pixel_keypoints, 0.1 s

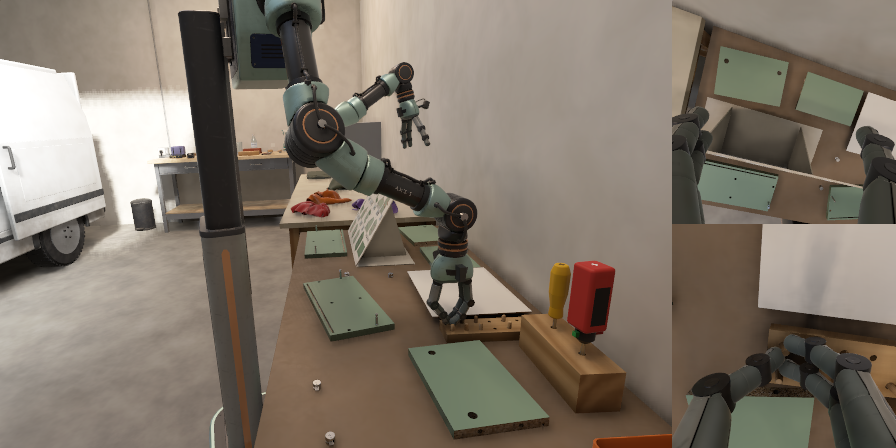R 247 202 845, 4 97 26, 98 -9 19, 0, tips 0 -8 144, 12 8 147, -12 2 144. L 283 -285 1372, 27 94 22, 27 15 -95, 126, tips 0 75 145, 12 -74 147, -12 -74 147. Base. Camera 458, -4 -97 -25

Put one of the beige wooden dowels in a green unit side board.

R614557498t500502500i500493498m500501501 L571327500 B500500500
